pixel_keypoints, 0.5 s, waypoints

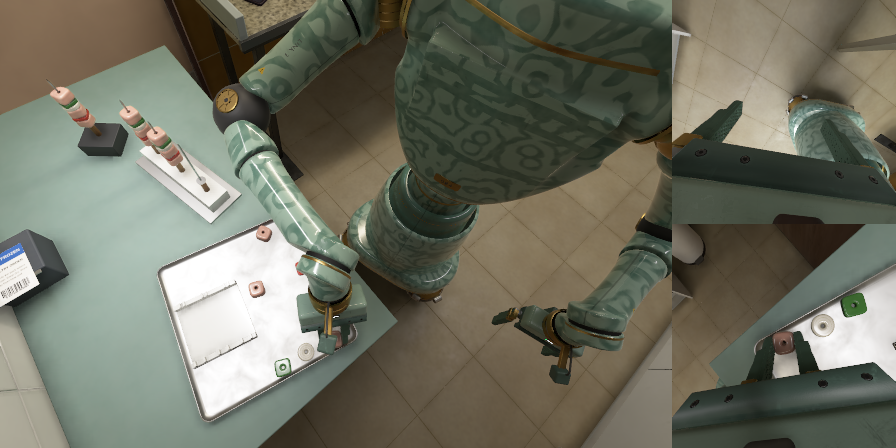R -3 214 594, 4 76 65, -98 15 -12, 28. L 423 253 719, -5 41 91, -84 -51 19, 110. Base. Camera 1413, 5 -41 -91

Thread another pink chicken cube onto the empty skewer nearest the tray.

R474544407488615416464616421 L719656500 B500500500
